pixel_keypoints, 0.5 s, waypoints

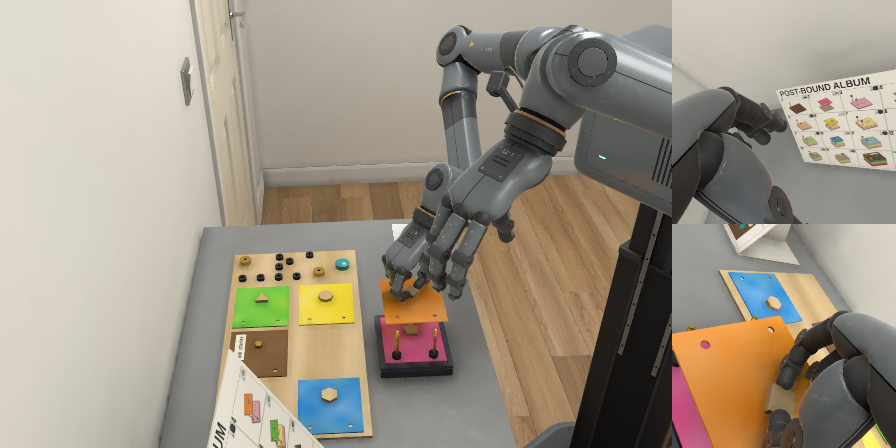R 140 133 1366, 4 82 57, -81 36 -47, 9, tips 18 26 109, 25 59 110, 6 45 63, -14 43 56. L 152 32 800, 3 82 58, 79 -37 49, 96, tips 17 13 122, 29 -106 123, 6 -107 125, -18 -107 121. Base. Camera 1858, -3 -82 -58

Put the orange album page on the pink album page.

R575539488578611487570618490t499503497i499490495m500500501r500499500 L643403500 B500500500
